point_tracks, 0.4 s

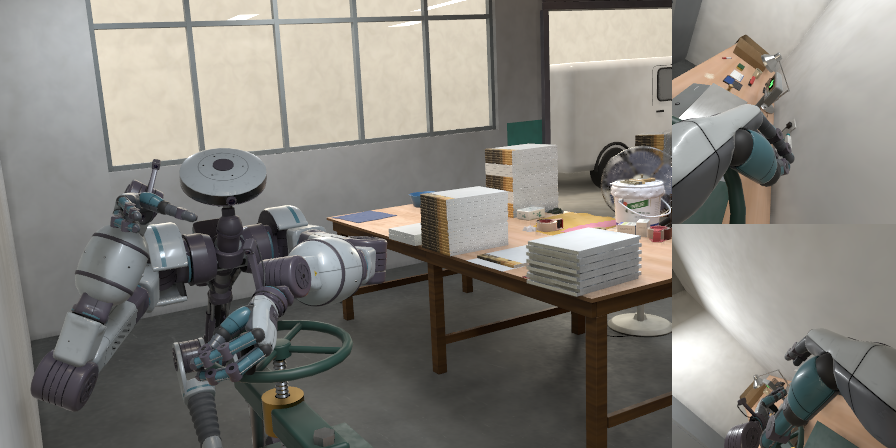R -359 -12 1418, 78 26 -57, -60 5 -80, 119, tips 21 -14 152, 30 130 154, 6 130 155. L -216 226 1102, -79 48 -38, -55 -29 78, 0, tips 20 -54 151, 33 -63 154, 5 -62 153. Camera 1596, -7 -98 -19
0: (126.6, 203.1, 1.487)
1: (187.6, 215.6, 1.474)
2: (133.5, 218.6, 1.363)
3: (0.021, -0.014, 0.152)
4: (0.030, 0.130, 0.154)
5: (0.006, 0.130, 0.155)
10: (262.9, 323.1, 1.148)
11: (198.6, 360.5, 1.110)
12: (203.6, 366.2, 1.095)
13: (0.020, -0.054, 0.151)
14: (0.033, -0.063, 0.154)
15: (0.005, -0.062, 0.153)

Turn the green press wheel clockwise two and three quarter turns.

0: (126.5, 203.0, 1.487)
1: (187.4, 215.4, 1.474)
2: (133.4, 218.4, 1.363)
10: (252.3, 320.7, 1.161)
11: (188.9, 358.3, 1.125)
12: (193.6, 363.7, 1.109)
13: (0.020, -0.050, 0.152)
14: (0.031, -0.065, 0.155)
15: (0.006, -0.063, 0.154)
